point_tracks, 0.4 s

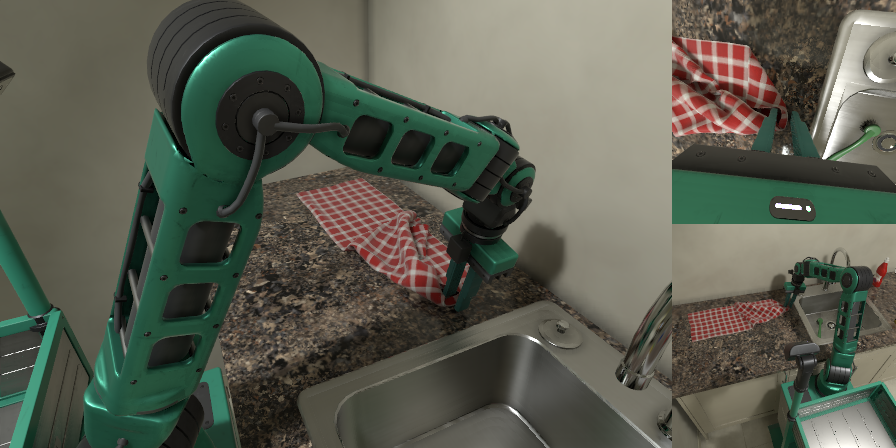R 224 136 744, -3 74 67, 40 62 -68, 26. Camera 1444, -5 -86 -51
0: (471.9, 250.9, 0.664)
1: (448.1, 286.9, 0.759)
2: (462.9, 305.2, 0.728)

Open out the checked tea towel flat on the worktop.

0: (481.1, 225.0, 0.633)
1: (454.1, 266.1, 0.728)
2: (472.4, 285.3, 0.695)
